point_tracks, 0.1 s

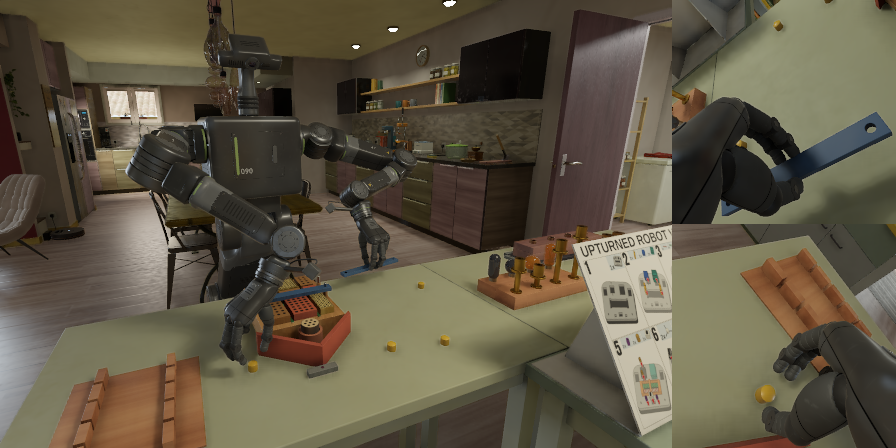R -164 248 705, 0 97 26, -73 18 -66, 35, tips 15 22 124, 24 72 125, 7 72 125, -10 40 66, -21 39 60. L 105 120 1084, 2 97 26, -56 -20 80, 18, tips 14 -28 125, 25 -59 126, 6 -61 125, -10 -41 58, -21 -41 53. Base. Camera 462, -1 -97 -26
0: (247.3, 293.8, 0.674)
1: (263.4, 344.2, 0.723)
2: (238.5, 355.9, 0.687)
3: (0.015, 0.022, 0.124)
4: (0.024, 0.072, 0.125)
5: (0.007, 0.072, 0.125)
6: (-0.010, 0.040, 0.066)
7: (-0.021, 0.039, 0.060)
10: (370.2, 224.5, 1.053)
11: (366.0, 261.2, 1.099)
12: (374.0, 264.8, 1.069)
13: (0.014, -0.028, 0.125)
14: (0.025, -0.059, 0.126)
15: (0.006, -0.061, 0.125)
16: (-0.010, -0.041, 0.058)
17: (-0.021, -0.041, 0.053)
base: (0.000, 0.000, 0.000)

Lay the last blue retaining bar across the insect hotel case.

0: (247.3, 294.1, 0.673)
1: (263.5, 344.4, 0.723)
2: (238.5, 356.2, 0.686)
3: (0.015, 0.023, 0.124)
10: (364.5, 215.7, 1.007)
11: (361.9, 255.0, 1.048)
12: (366.7, 257.3, 1.029)
13: (0.017, -0.047, 0.119)
14: (0.022, -0.049, 0.123)
15: (0.006, -0.053, 0.122)
17: (-0.021, -0.041, 0.052)
